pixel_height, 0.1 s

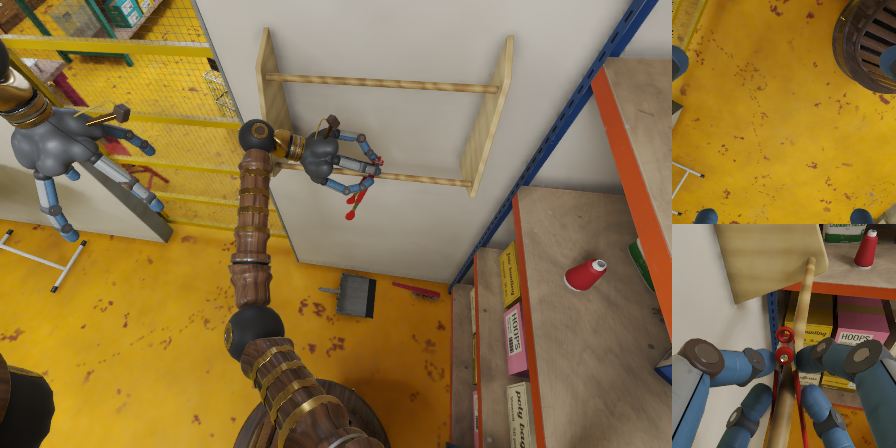R 42 642 544, 90 44 1, -31 65 -70, 32, tips 0 -22 178, 25 1 179, 4 29 178, -25 -2 178. L -477 490 394, 0 100 0, 92 0 -39, 195, tips 0 110 179, 110 0 179, 0 -110 179, -110 0 179. Camera 811, -6 86 51, 100 7 0

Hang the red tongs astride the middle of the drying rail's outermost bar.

R370168168500500500505t500497500i502499500m499504500r496501500 L111187321
